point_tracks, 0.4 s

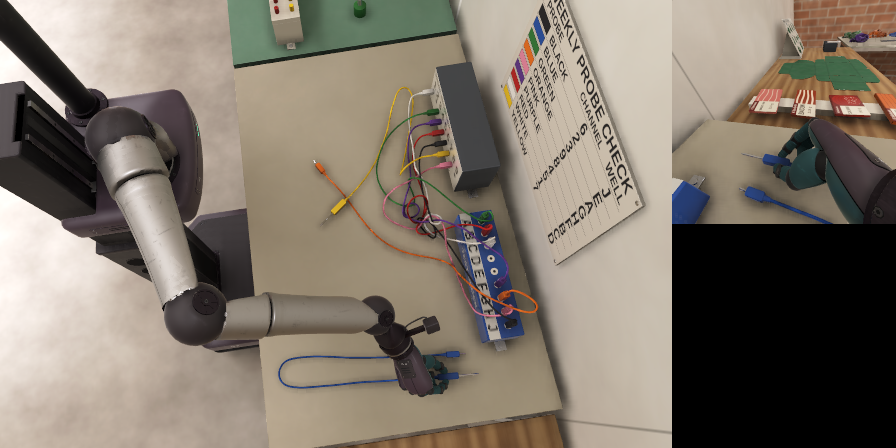R 231 327 1074, 67 22 71, 4 94 -33, 1, tips 15 36 124, 16 59 125, 6 45 62, -10 42 56, -22 42 51. Base. Camera 1168, -5 -33 -94
0: (411.0, 374.8, 0.989)
1: (441.9, 370.1, 1.077)
2: (442.9, 380.2, 1.070)
3: (0.015, 0.036, 0.124)
4: (0.016, 0.059, 0.125)
5: (0.006, 0.045, 0.062)
6: (-0.010, 0.042, 0.056)
7: (-0.022, 0.042, 0.051)
base: (0.000, 0.000, 0.000)

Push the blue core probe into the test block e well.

0: (421.0, 365.0, 0.915)
1: (433.9, 356.2, 1.026)
2: (437.6, 365.8, 1.020)
3: (0.018, 0.062, 0.113)
4: (0.021, 0.034, 0.115)
6: (-0.011, 0.042, 0.056)
7: (-0.021, 0.042, 0.051)
